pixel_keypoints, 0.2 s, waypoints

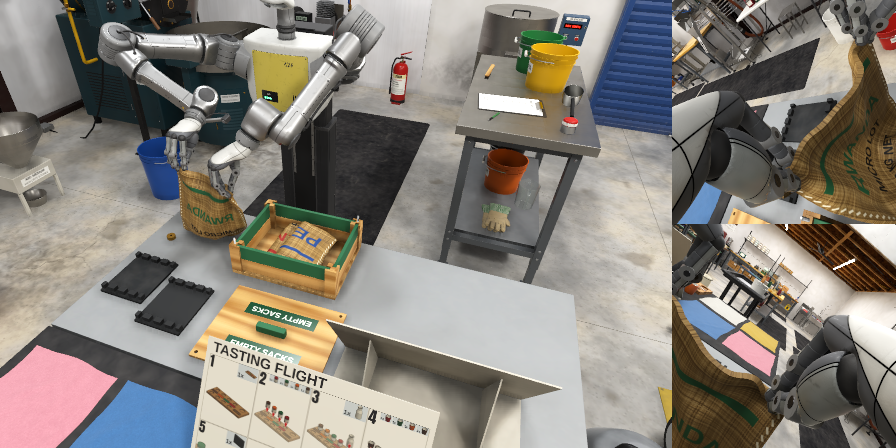R -459 -171 1324, -17 97 17, -26 12 -96, 0, tips 18 45 134, 25 50 134, 7 55 137, -12 51 132. L -303 -95 1232, -4 84 54, 94 -16 31, 0, tips 17 -43 135, 26 -56 136, 6 -53 136, -12 -52 132. Base. Camera 918, 2 -80 -60

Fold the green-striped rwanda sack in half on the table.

R348339487346401488342401488t506546472i492476485m498482490r500501500 L390374491396434492389435491t506454472i492528485m499515491r500500500 B500500500
